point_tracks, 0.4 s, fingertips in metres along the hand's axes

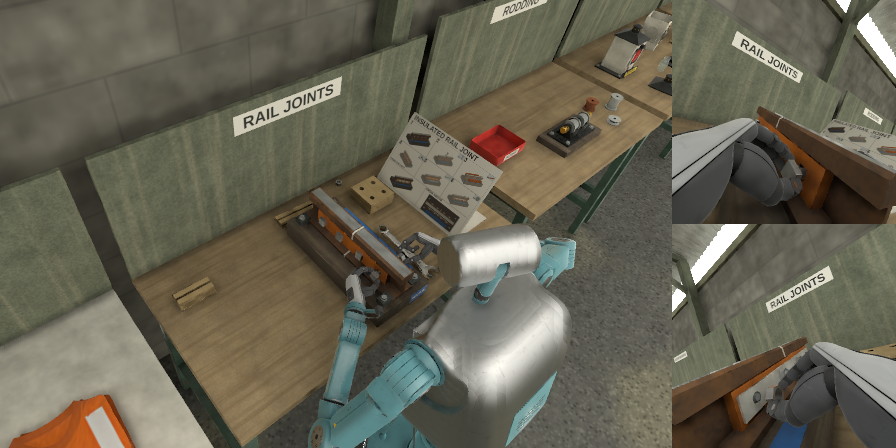R 217 104 1576, -82 55 -15, -57 -79 20, 9, tips 15 30 124, 15 63 126, 7 45 62. L 113 164 1510, 63 -24 74, 59 77 -25, 21, tips 16 -28 124, 23 -64 126, 6 -63 125. Base. Camera 1329, 8 -67 -74
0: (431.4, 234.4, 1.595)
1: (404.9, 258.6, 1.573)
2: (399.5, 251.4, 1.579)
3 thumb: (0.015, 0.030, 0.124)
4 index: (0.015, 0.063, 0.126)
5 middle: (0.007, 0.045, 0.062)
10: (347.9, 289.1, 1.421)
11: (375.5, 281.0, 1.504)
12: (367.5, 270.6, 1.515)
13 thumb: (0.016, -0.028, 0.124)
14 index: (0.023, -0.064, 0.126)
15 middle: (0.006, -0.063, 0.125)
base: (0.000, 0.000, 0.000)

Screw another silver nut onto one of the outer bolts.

0: (431.4, 234.4, 1.594)
1: (404.1, 257.5, 1.574)
2: (400.4, 252.5, 1.578)
3 thumb: (0.017, 0.047, 0.119)
4 index: (0.017, 0.047, 0.121)
10: (345.7, 286.9, 1.424)
11: (373.8, 278.4, 1.505)
12: (368.2, 272.5, 1.516)
13 thumb: (0.017, -0.046, 0.118)
14 index: (0.022, -0.053, 0.122)
15 middle: (0.006, -0.054, 0.121)
